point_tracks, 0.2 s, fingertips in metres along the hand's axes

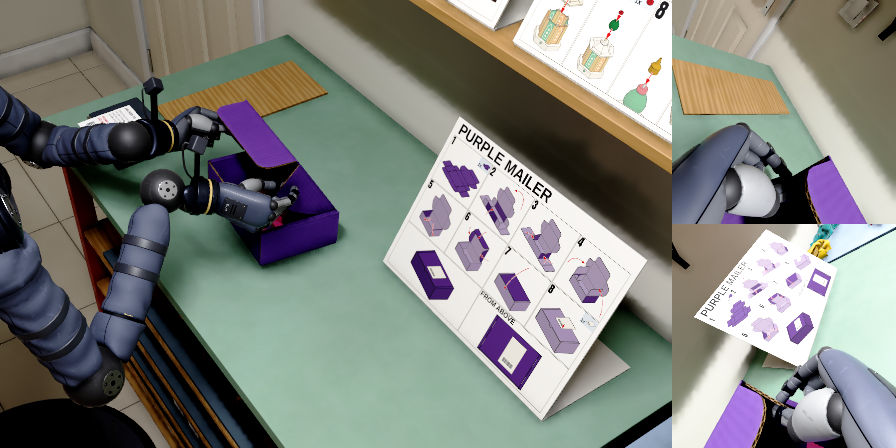R -84 -63 1612, 59 -31 75, 74 58 -34, 0, tips 15 44 123, 17 58 124, 6 45 62, -10 42 56, -22 42 51. L -184 -180 1745, 96 13 26, 17 48 -86, 0, tips 14 -43 124, 16 -57 124, 7 -45 63, -10 -42 56, -22 -41 51. Base. Camera 1182, -1 -75 -67
0: (240.5, 207.0, 1.522)
1: (282.3, 183.0, 1.616)
2: (290.6, 189.6, 1.609)
3 thumb: (0.015, 0.044, 0.123)
4 index: (0.017, 0.058, 0.124)
5 middle: (0.006, 0.045, 0.062)
6 ring: (-0.010, 0.042, 0.056)
7 little: (-0.022, 0.042, 0.051)
10: (172.1, 116.6, 1.714)
11: (236.8, 129.0, 1.737)
12: (236.0, 124.8, 1.754)
13 thumb: (0.014, -0.043, 0.124)
14 index: (0.016, -0.057, 0.124)
15 middle: (0.007, -0.045, 0.063)
16 ring: (-0.010, -0.042, 0.056)
17 little: (-0.022, -0.041, 0.051)
base: (0.000, 0.000, 0.000)

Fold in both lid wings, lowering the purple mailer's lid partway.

0: (237.8, 219.1, 1.534)
1: (278.4, 194.2, 1.628)
2: (286.9, 200.4, 1.621)
3 thumb: (0.017, 0.054, 0.119)
4 index: (0.018, 0.047, 0.120)
5 middle: (0.006, 0.045, 0.063)
7 little: (-0.022, 0.041, 0.051)
10: (169.5, 127.3, 1.728)
11: (233.8, 139.5, 1.748)
12: (233.3, 134.9, 1.765)
13 thumb: (0.017, -0.058, 0.118)
14 index: (0.019, -0.043, 0.119)
15 middle: (0.006, -0.045, 0.063)
16 ring: (-0.011, -0.042, 0.056)
17 little: (-0.021, -0.041, 0.051)
